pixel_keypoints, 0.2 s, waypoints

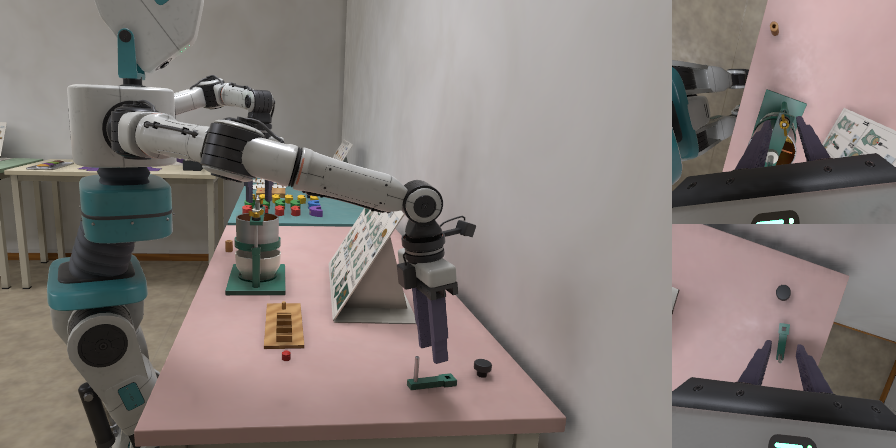R 166 211 880, 13 96 27, 26 23 -94, 46. L -214 -74 1424, -4 97 23, 83 -10 55, 46. Base. Camera 474, 4 -97 -23

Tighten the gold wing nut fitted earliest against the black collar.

L423397501433461501412463502
